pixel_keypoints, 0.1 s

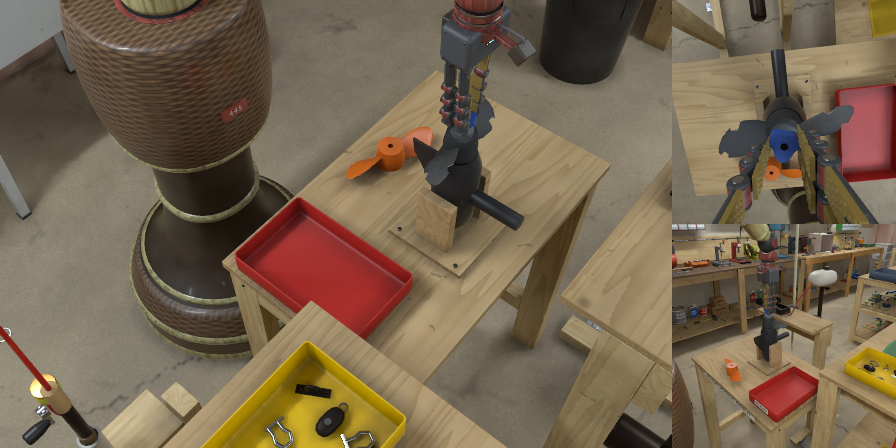R 196 -171 1179, 4 59 81, -70 59 -39, 31. Camera 1162, -4 -59 -81

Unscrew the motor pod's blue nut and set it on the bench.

R637221487633309482624321492
